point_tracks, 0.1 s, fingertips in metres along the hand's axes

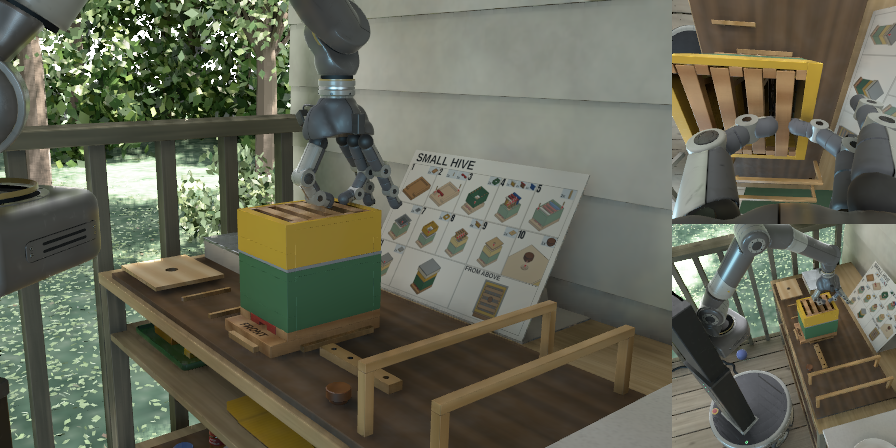R 1 -34 1150, 0 98 22, 80 -13 58, 12, tips 0 -20 158, 30 95 176, 0 16 160, -30 104 173. Base. Camera 445, 0 -97 -23
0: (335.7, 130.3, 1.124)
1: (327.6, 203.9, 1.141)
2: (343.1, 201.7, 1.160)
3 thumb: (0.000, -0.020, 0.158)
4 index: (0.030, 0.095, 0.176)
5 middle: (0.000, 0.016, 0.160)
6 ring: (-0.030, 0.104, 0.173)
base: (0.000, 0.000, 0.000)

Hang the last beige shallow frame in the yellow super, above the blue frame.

0: (335.8, 130.2, 1.124)
1: (326.3, 203.9, 1.140)
2: (344.4, 201.5, 1.161)
3 thumb: (0.000, -0.023, 0.158)
5 middle: (0.000, 0.018, 0.160)
6 ring: (-0.030, 0.103, 0.173)
